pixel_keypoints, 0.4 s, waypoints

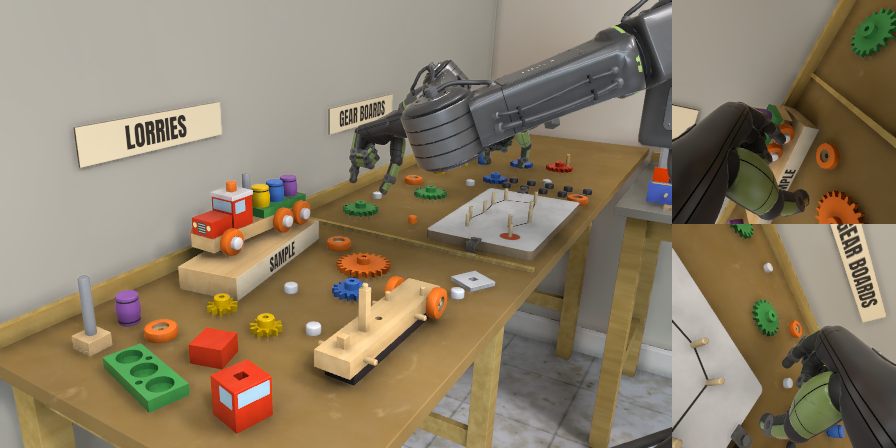R 387 -144 1441, 7 76 65, -95 -15 28, 38, tips 15 11 125, 15 83 125, 6 44 74, -10 41 66, -22 39 59. L 60 -78 1147, -31 95 9, 72 30 -63, 38, tips 15 -10 124, 15 -83 125, 6 -43 74, -10 -40 66, -21 -39 59. Base. Camera 1244, 1 -94 -34

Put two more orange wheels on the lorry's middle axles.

R718364497732418505704413512t500500500i500500500m500500500r500500500l500500499 L547393536516475517501462521t500500500i500500500m500500499r500500500l500500500 B500500500
